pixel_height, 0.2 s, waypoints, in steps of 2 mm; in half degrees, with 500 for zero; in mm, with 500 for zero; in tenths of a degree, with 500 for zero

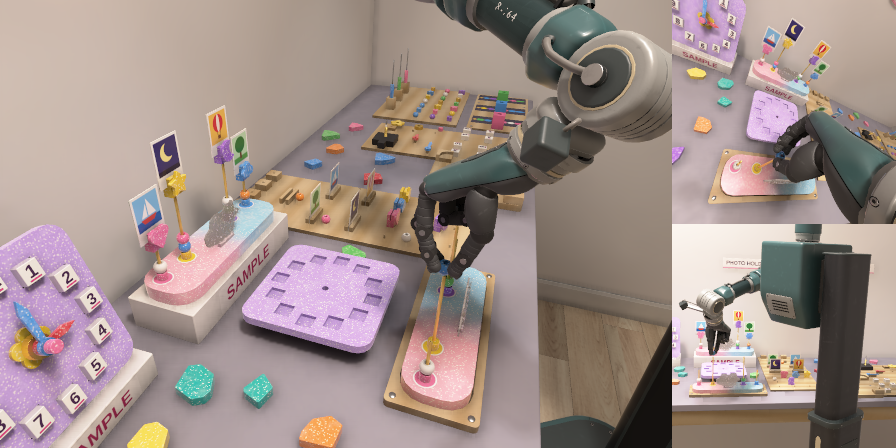R 118 281 390, -5 100 -5, -76 -1 65, 7, tips 15 34 125, 24 53 125, 7 58 126, -10 42 58, -21 41 53. Base. Camera 1255, 0 52 86, 100 -1 0

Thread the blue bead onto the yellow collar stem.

R443263485500500500493t499508498i499499500m500494497r500500500l501500500
